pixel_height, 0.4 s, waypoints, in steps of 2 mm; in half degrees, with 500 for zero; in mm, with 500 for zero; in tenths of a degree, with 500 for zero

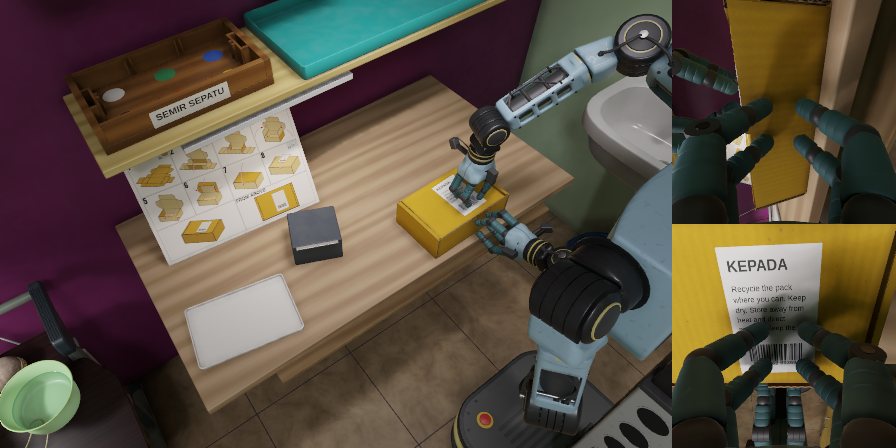R 275 934 830, -3 100 4, 81 0 59, 23, tips 19 -20 131, 19 19 131, -19 19 131, -19 -19 131. L 313 981 767, -56 31 77, 18 95 -25, 18, tips 19 17 131, 19 -17 131, -19 -17 131, -19 17 131. Base. Camera 1786, -4 78 63, 100 5 0

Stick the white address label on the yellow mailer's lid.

R450183430500500500499t500500500i500499499m500501500r500499499 L485225402500500500501t500500500i500499501m500500500r500500500 B500500500
